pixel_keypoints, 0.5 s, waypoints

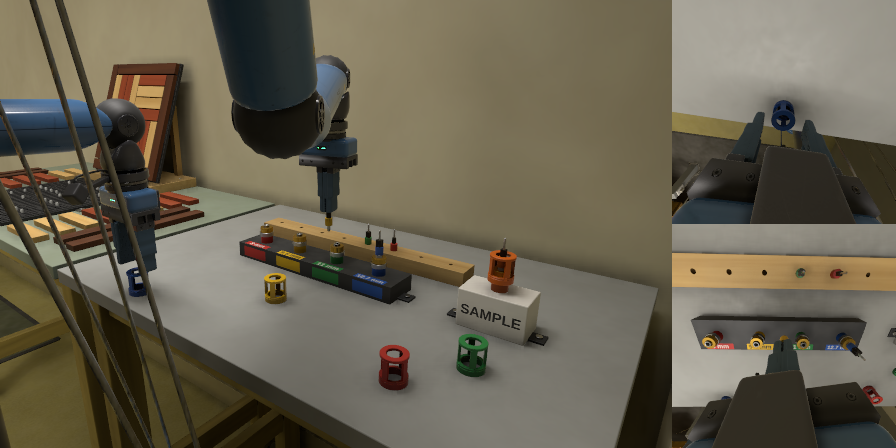R -13 -36 874, 0 95 30, 90 13 -42, 2. L -333 60 788, 0 96 30, 79 19 -59, 54. Base. Camera 1203, 0 -95 -30

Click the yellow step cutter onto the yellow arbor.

R461374515459470513466470517 L292447500313560500289544500 B500500500
